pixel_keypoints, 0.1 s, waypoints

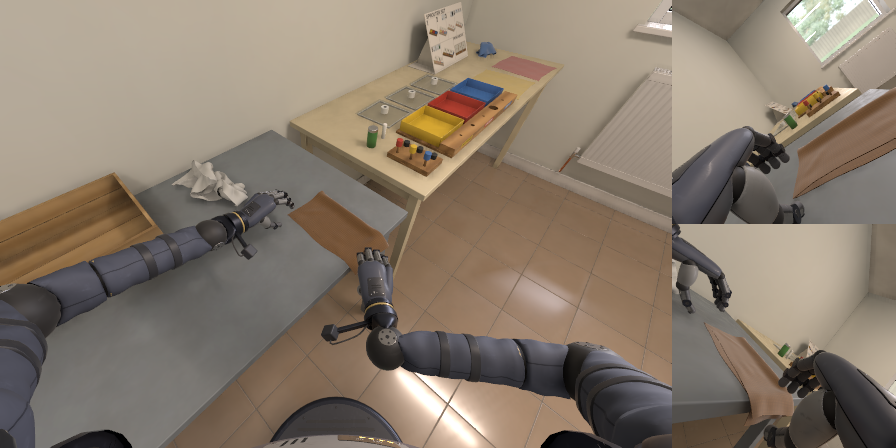R 67 118 666, -3 1 100, -3 -100 1, 48, tips 15 15 125, 21 78 125, 4 78 125, -12 79 121, -28 81 109. L -153 -27 774, 39 15 91, -50 86 7, 49, tips 15 -15 124, 21 -79 125, 4 -79 125, -13 -80 122, -28 -82 109. Base. Head 0 50. Camera 625, 0 -64 -77

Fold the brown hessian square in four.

R556580485541591485535546486t500498500i500502500m500503500r500502500l500502500 L413482424436513435450477434t500502500i500498500m500499500r500498500l500498500 B500500499 E500501
